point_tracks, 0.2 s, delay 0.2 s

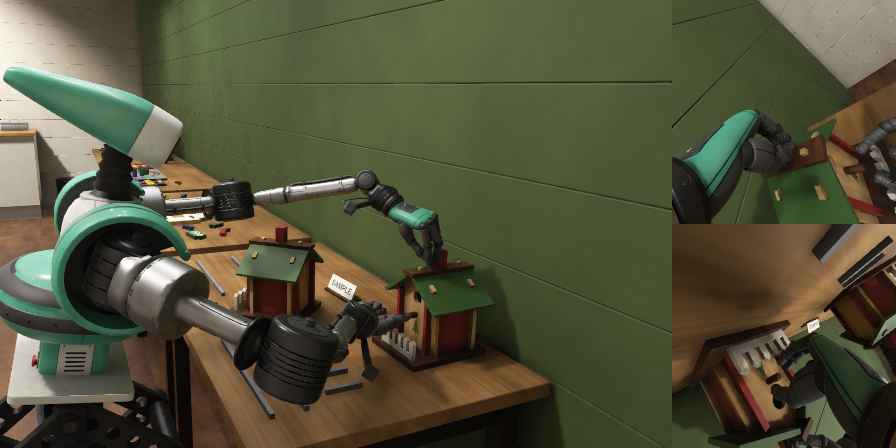R 138 211 1264, 82 -9 56, -51 31 80, 30, tips 15 25 125, 23 69 126, 6 70 126, -10 40 66, -21 39 59. L 205 76 1276, 37 92 15, -64 14 75, 0, tips 15 -44 122, 25 -53 125, 6 -53 126, -10 -41 60, -22 -40 54. Base. Camera 576, 2 -97 -23
0: (353.9, 329.8, 1.197)
1: (404.6, 316.9, 1.244)
2: (391.0, 320.9, 1.284)
3: (0.015, 0.025, 0.125)
4: (0.023, 0.069, 0.126)
5: (0.006, 0.070, 0.126)
6: (-0.010, 0.040, 0.066)
7: (-0.021, 0.039, 0.059)
10: (408.3, 207.6, 1.258)
11: (423.8, 257.7, 1.283)
12: (430.7, 256.9, 1.268)
13: (0.015, -0.044, 0.122)
14: (0.025, -0.053, 0.125)
15: (0.006, -0.053, 0.126)
16: (-0.010, -0.041, 0.060)
17: (-0.022, -0.040, 0.054)
base: (0.000, 0.000, 0.000)

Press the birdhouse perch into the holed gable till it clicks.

0: (347.7, 328.9, 1.187)
1: (398.9, 316.1, 1.235)
2: (385.4, 320.1, 1.275)
3: (0.015, 0.025, 0.124)
6: (-0.010, 0.040, 0.065)
7: (-0.021, 0.039, 0.060)
10: (407.9, 201.5, 1.255)
11: (423.0, 252.0, 1.282)
12: (430.8, 250.9, 1.264)
13: (0.016, -0.035, 0.124)
14: (0.025, -0.060, 0.126)
15: (0.006, -0.061, 0.125)
16: (-0.010, -0.041, 0.063)
17: (-0.021, -0.040, 0.056)
